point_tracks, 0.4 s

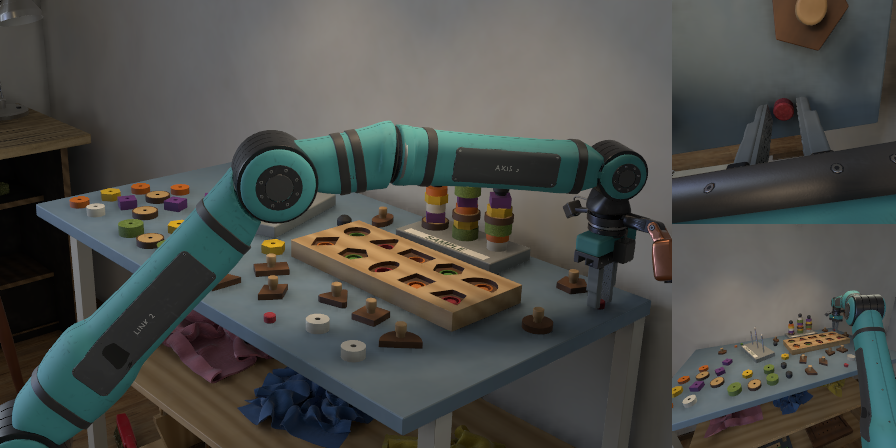R 445 123 1632, -1 94 34, 73 -23 64, 26. Camera 1512, 1 -94 -34
0: (606.3, 229.5, 1.590)
1: (591.2, 300.0, 1.617)
2: (606.4, 292.5, 1.646)

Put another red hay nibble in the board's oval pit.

0: (605.8, 226.4, 1.589)
1: (592.7, 296.2, 1.619)
2: (604.6, 290.2, 1.642)
